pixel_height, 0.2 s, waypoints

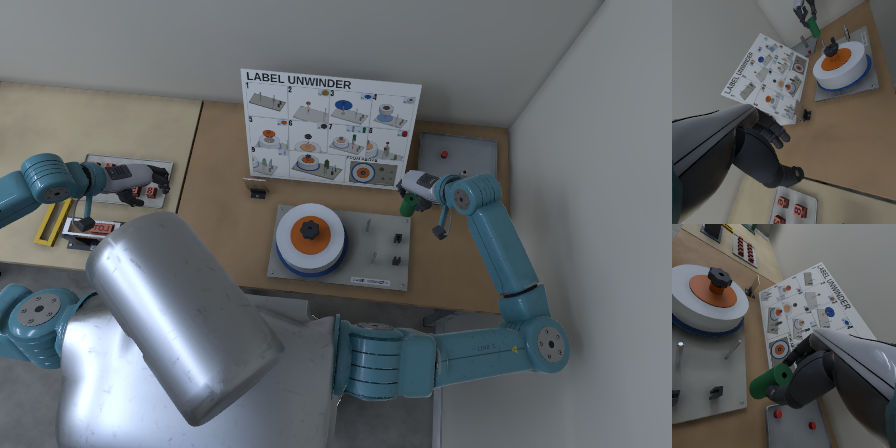R 179 916 367, 1 100 1, -70 0 72, 16, tips 15 25 124, 15 68 125, 6 44 63. L -409 874 363, 0 100 0, -81 0 -59, 43, tips 15 -18 124, 21 -76 126, 4 -75 126. Base. Camera 1077, 0 95 32, 100 0 0

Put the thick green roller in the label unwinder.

R378205184499467500484t502519495i503481494m500500500 L150194203500501500499t500500500i501501500m500500500 B500500500
